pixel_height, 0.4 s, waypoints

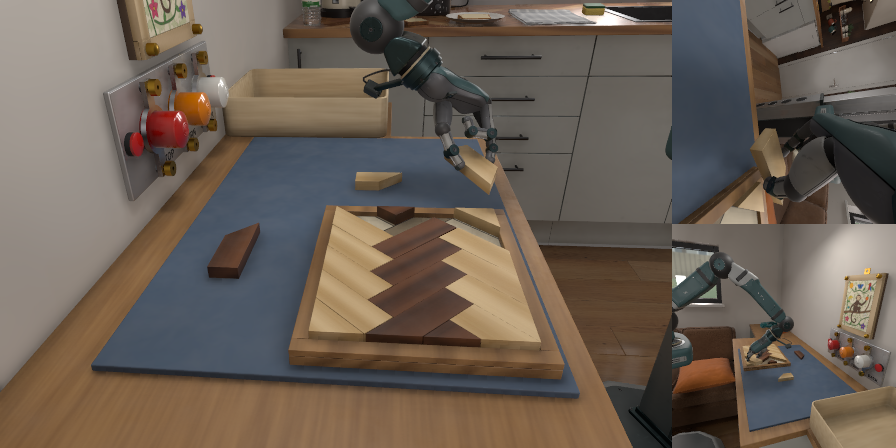R 198 286 718, 19 84 -51, 94 -1 33, 22, tips 15 20 124, 15 71 125, 7 44 65. Base. Camera 382, -1 48 88, 100 2 0

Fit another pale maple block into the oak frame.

R474191082495469498485t500506499i501494499m500500500 B500500500
